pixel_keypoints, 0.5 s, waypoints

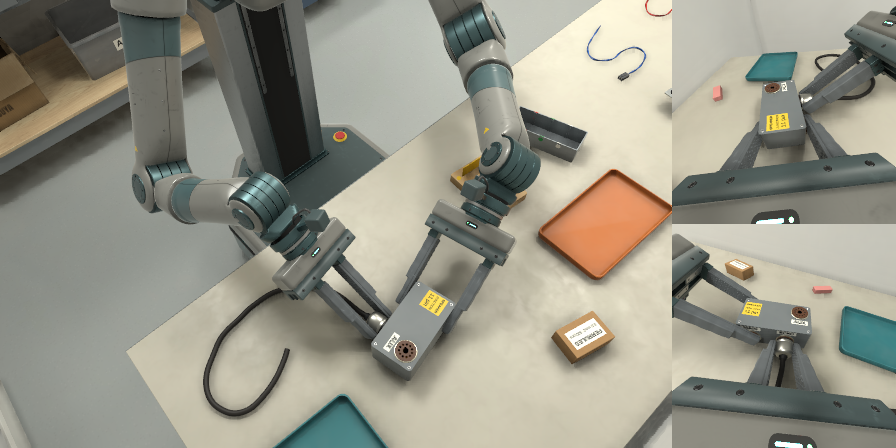R 61 152 810, 66 71 23, -61 69 -39, 31. L 141 136 811, -47 88 10, -79 -47 39, 73. Camera 787, -8 -55 -83

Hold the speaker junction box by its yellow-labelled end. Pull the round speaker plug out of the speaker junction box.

R483555508540621504525649510 L626529499566608497611650502
